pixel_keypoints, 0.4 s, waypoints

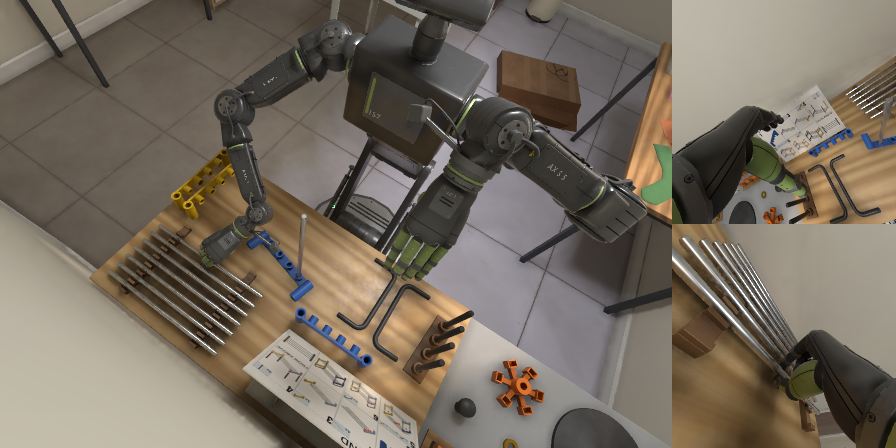R -375 110 1040, -61 38 69, -48 52 -71, 1, tips 15 35 124, 16 57 125, 6 44 69, -10 40 61, -21 40 55. L 123 26 590, -11 45 89, 55 -72 43, 96, tips 15 12 123, 21 -106 124, 4 -106 125, -13 -107 122, -28 -104 102. Base. Camera 1037, 11 -45 -89

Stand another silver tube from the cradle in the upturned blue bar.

R391533496376551494373554500t501513496i502489496m500500496r500501496l500501497 L596468500586485500555560500 B499500500
